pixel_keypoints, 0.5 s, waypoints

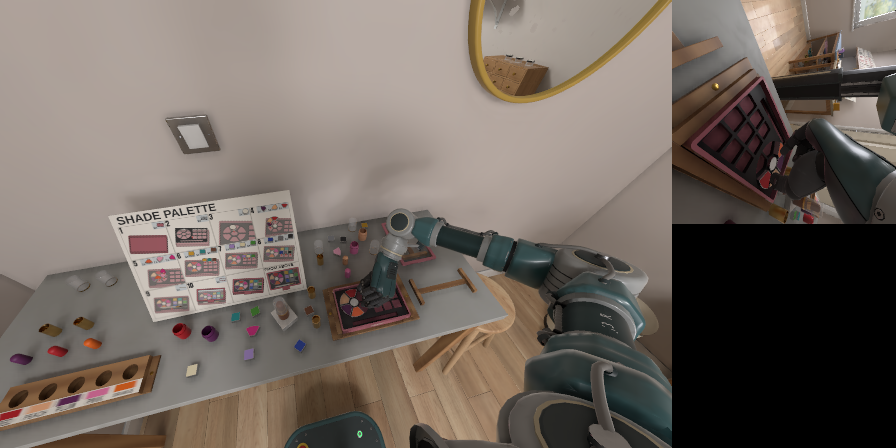R 75 194 612, -62 55 56, 15 78 -60, 17, tips 15 24 125, 15 70 126, 7 43 74, -10 40 66, -21 39 60. Base. Camera 628, 0 -69 -72

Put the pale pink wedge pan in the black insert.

R559579516525597512528613521t500501500i500499500m500500500r500500500l500500500 B500500500
